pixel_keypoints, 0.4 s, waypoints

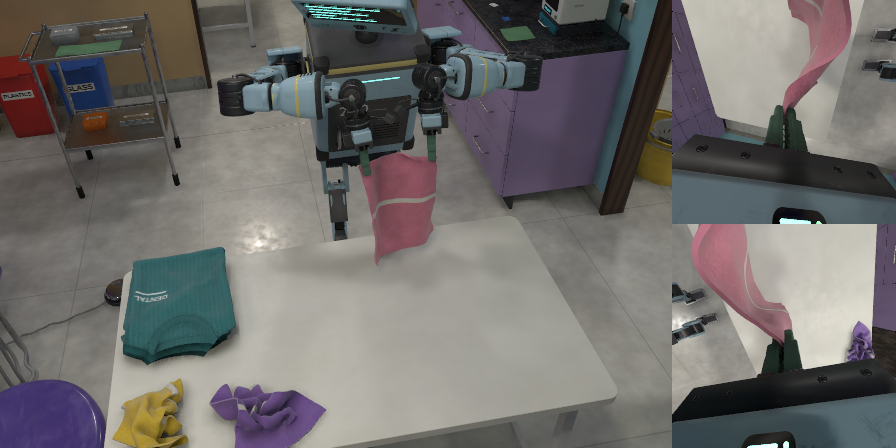R 81 -143 1743, 19 90 39, 11 38 -92, 3. L 257 -183 1748, 9 92 39, 6 -39 92, 4. Base. Camera 2172, -5 -76 -65

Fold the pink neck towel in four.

R522344494525409491525411495 L590331504591395502592398507 B500500500
